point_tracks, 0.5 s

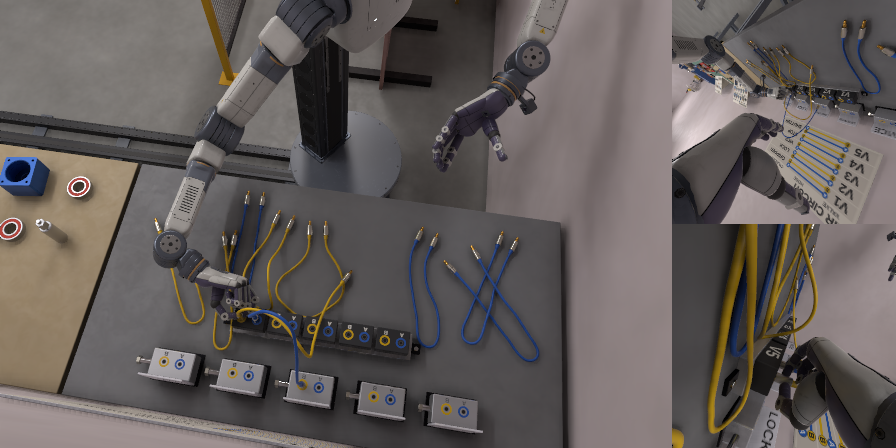R -213 215 1127, 27 96 0, 96 -27 10, 0, tips 15 36 105, 18 58 109, 6 45 63, -10 43 56, -22 42 51. L 262 -123 973, -16 90 -40, 84 -9 -54, 96, tips 15 12 123, 21 -106 124, 4 -106 125, -13 -107 122, -28 -104 102. Base. Camera 1184, -1 -38 -92
0: (225.5, 267.5, 1.127)
1: (235.7, 320.3, 1.126)
2: (244.6, 317.7, 1.128)
3: (0.015, 0.036, 0.105)
4: (0.018, 0.058, 0.109)
5: (0.006, 0.045, 0.063)
6: (-0.010, 0.043, 0.056)
7: (-0.022, 0.042, 0.051)
10: (473.4, 109.3, 1.021)
11: (500.9, 154.7, 0.942)
12: (441.9, 164.3, 1.004)
13: (0.015, 0.012, 0.123)
14: (0.021, -0.106, 0.124)
15: (0.004, -0.106, 0.125)
16: (-0.013, -0.107, 0.122)
17: (-0.028, -0.104, 0.102)
base: (0.000, 0.000, 0.000)

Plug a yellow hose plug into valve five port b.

0: (225.4, 267.2, 1.126)
1: (234.1, 320.4, 1.125)
2: (246.1, 316.8, 1.128)
3: (0.014, 0.031, 0.106)
4: (0.017, 0.064, 0.109)
5: (0.006, 0.044, 0.063)
7: (-0.021, 0.041, 0.052)
10: (472.9, 110.5, 1.020)
11: (500.3, 156.1, 0.941)
12: (441.4, 165.6, 1.004)
